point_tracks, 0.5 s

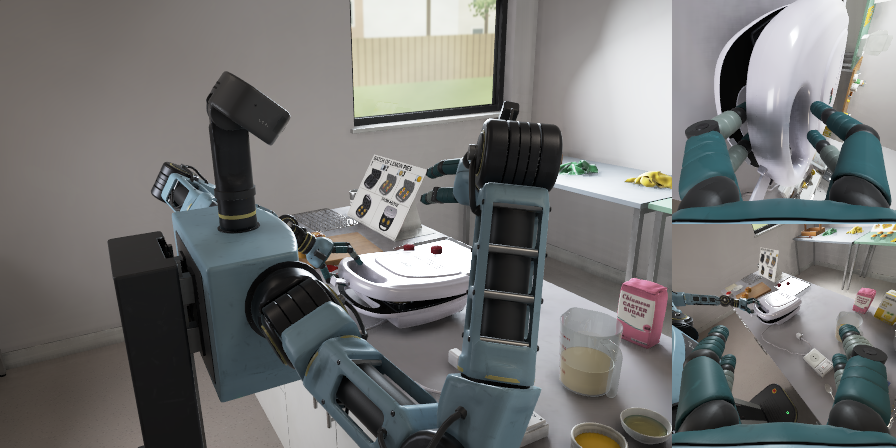R 192 -38 721, 10 11 99, 97 22 -12, 112, tips 19 -66 131, 19 66 131, -19 66 131, -19 -66 131. L 39 128 1496, 82 51 27, 56 -82 -14, 54, tips 19 35 131, 19 -35 131, -19 -35 131, -19 35 131. Base. Camera 700, -5 -95 -30
0: (494.6, 177.0, 0.602)
1: (429.0, 184.3, 0.729)
2: (526.7, 205.1, 0.712)
3: (0.019, -0.066, 0.131)
4: (0.019, 0.066, 0.131)
5: (-0.019, 0.066, 0.131)
6: (-0.019, -0.066, 0.131)
10: (313.4, 247.3, 1.464)
11: (356.3, 257.9, 1.491)
12: (341.5, 279.3, 1.501)
13: (0.019, 0.035, 0.131)
14: (0.019, -0.035, 0.131)
15: (-0.019, -0.035, 0.131)
16: (-0.019, 0.035, 0.131)
base: (0.000, 0.000, 0.000)

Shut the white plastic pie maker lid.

0: (494.5, 177.1, 0.602)
1: (429.1, 184.4, 0.729)
2: (526.7, 205.1, 0.713)
10: (303.3, 254.0, 1.457)
11: (346.6, 264.4, 1.482)
12: (332.5, 285.1, 1.494)
14: (0.019, -0.033, 0.131)
15: (-0.019, -0.034, 0.131)
